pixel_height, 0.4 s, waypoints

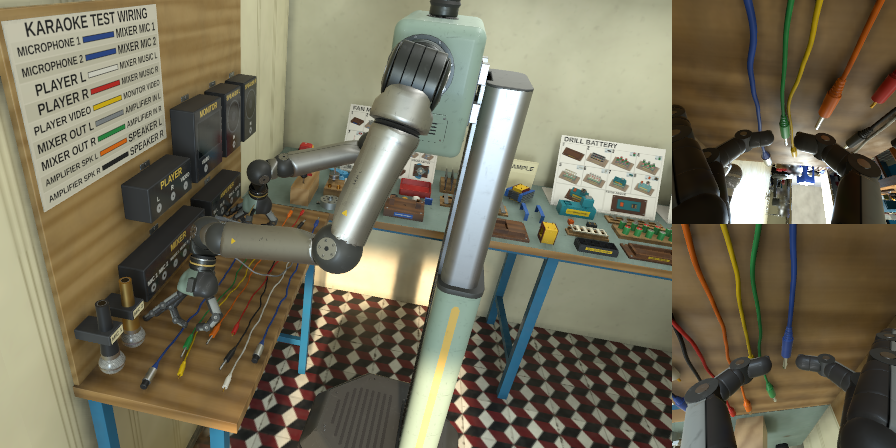R -192 792 1382, -7 96 27, -99 -10 7, 24, tips 0 -22 129, 23 101 131, 0 20 130, -23 102 129. L -270 791 872, -10 91 -40, 98 3 -19, 20, tips 0 19 129, 23 -103 129, 0 -18 131, -23 -103 129. Base. Camera 821, 4 48 88, 100 -9 0

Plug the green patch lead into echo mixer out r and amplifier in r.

R254229013500503500499t500501500i500503497m500500500r500499501 L190328030500500500499t500500500i500500500m500500500r500501500 B500500500
